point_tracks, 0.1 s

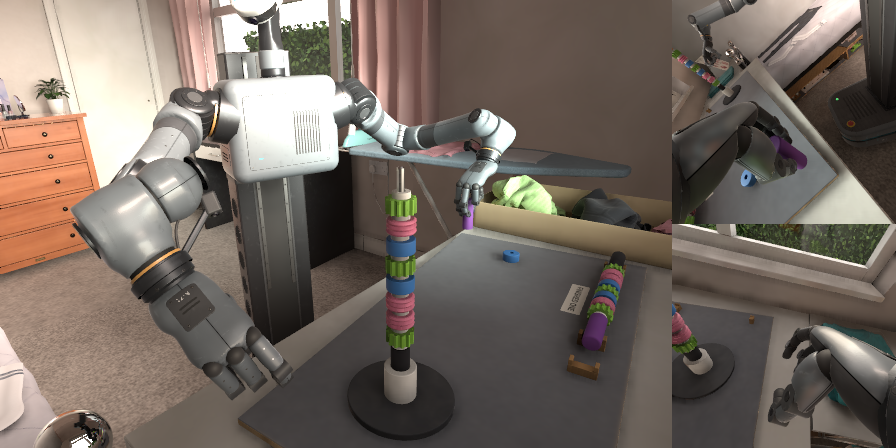R -85 164 490, 32 73 60, 60 33 -73, 30, tips 17 14 108, 27 78 109, 6 44 74, -13 40 67. L 362 -40 1188, 5 94 35, 73 -27 63, 20, tips 17 -26 124, 25 -64 125, 6 -63 124, -13 -41 58. Base. Camera 489, -5 -94 -34
0: (206.9, 301.4, 0.418)
1: (249.7, 355.1, 0.508)
2: (270.5, 380.2, 0.472)
3: (0.017, 0.014, 0.108)
4: (0.027, 0.078, 0.109)
5: (0.006, 0.044, 0.074)
6: (-0.013, 0.040, 0.067)
10: (469.4, 165.7, 1.146)
11: (470.7, 206.7, 1.201)
12: (462.8, 210.4, 1.175)
13: (0.017, -0.026, 0.124)
14: (0.025, -0.064, 0.125)
15: (0.006, -0.063, 0.124)
16: (-0.013, -0.041, 0.058)
base: (0.000, 0.000, 0.000)

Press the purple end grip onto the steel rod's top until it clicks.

0: (206.5, 301.6, 0.418)
1: (249.4, 355.2, 0.508)
2: (270.3, 380.4, 0.472)
4: (0.026, 0.078, 0.109)
10: (469.2, 164.9, 1.137)
11: (468.9, 207.0, 1.187)
12: (464.3, 209.3, 1.172)
13: (0.021, -0.056, 0.113)
14: (0.024, -0.048, 0.119)
15: (0.006, -0.049, 0.118)
16: (-0.013, -0.041, 0.057)
